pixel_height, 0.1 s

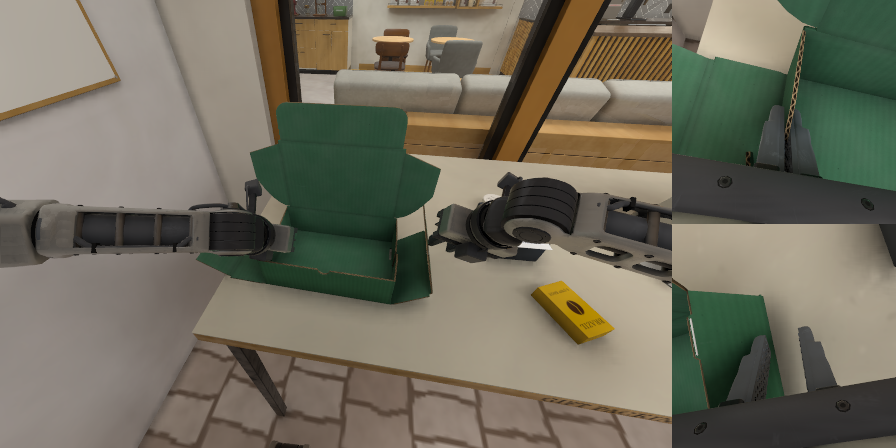R 207 361 335, -12 84 54, 94 26 -20, 27. L -123 410 398, 13 74 67, 98 0 -19, 3. Base. Head 5 43. Camera 443, 0 68 73, 100 0 0

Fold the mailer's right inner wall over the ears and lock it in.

R431233102498499491512 L282241021498501500497 B500500500 E500500
